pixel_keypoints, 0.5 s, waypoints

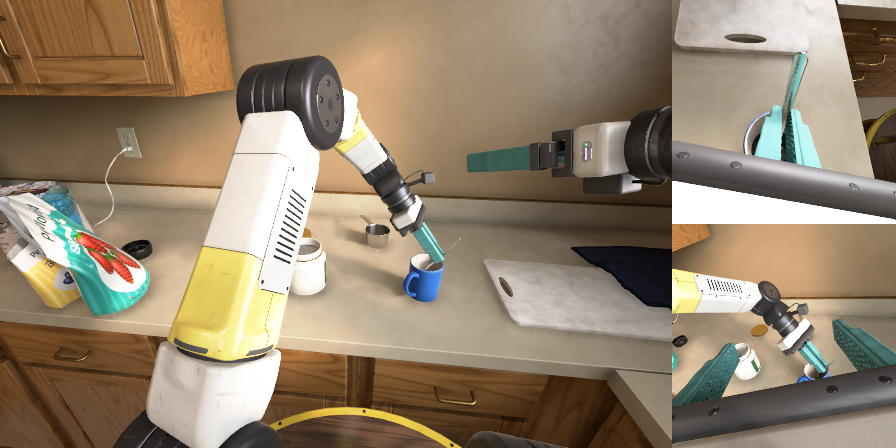R 242 -90 419, -32 -12 94, 94 -15 30, 110. L 242 75 727, 58 80 14, -37 42 -83, 8. Camera 518, 0 -89 -45

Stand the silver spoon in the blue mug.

R776386500636408500708395500 L572487501598553493600540511
